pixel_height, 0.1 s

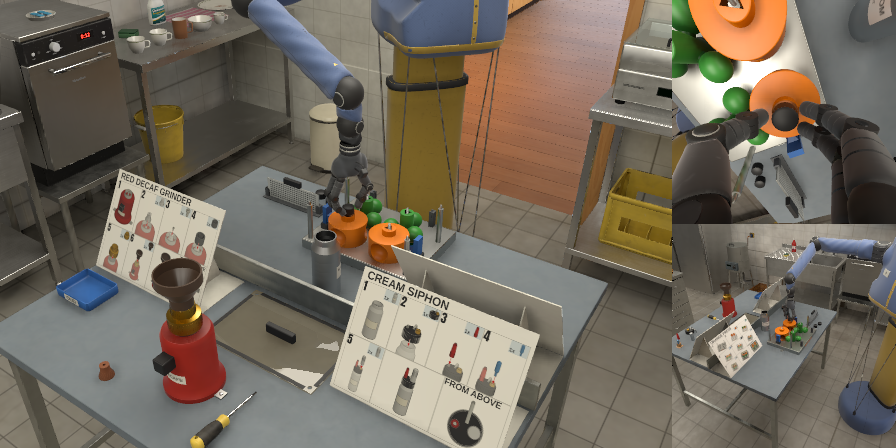R 30 1040 1731, -1 100 0, -88 -1 -47, 39, tips 0 -32 177, 15 30 178, -15 30 178. Base. Camera 1192, 0 54 84, 100 1 0

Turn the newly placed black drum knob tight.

R348204152500500500491t500505500i500495500m500495500 B500500500
